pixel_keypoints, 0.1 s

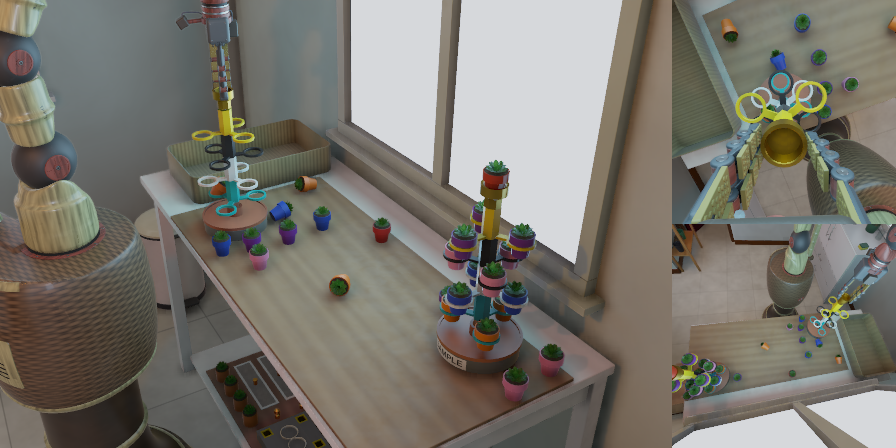R -279 -336 1763, 1 87 50, 20 49 -85, 50. Base. Camera 992, -2 -87 -50

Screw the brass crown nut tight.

R381224500393290497381302502 B500500500
